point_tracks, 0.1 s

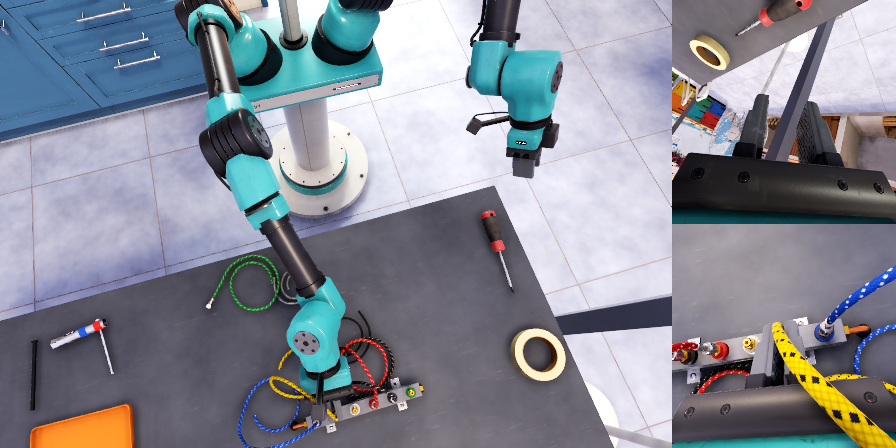R -4 374 772, 20 93 30, -97 23 -6, 6. L 388 -119 782, 27 71 65, 56 -67 49, 30. Camera 1769, -2 -32 -95
0: (320.4, 359.8, 0.736)
1: (339.4, 407.6, 0.772)
2: (326.8, 410.9, 0.771)
10: (529.4, 111.5, 0.703)
11: (529.4, 157.3, 0.794)
12: (521.6, 172.0, 0.769)

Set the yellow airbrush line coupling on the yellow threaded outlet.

0: (322.2, 359.4, 0.735)
1: (338.5, 408.2, 0.771)
2: (328.7, 410.5, 0.770)
10: (529.3, 111.6, 0.703)
11: (529.3, 157.4, 0.794)
12: (521.5, 172.0, 0.769)
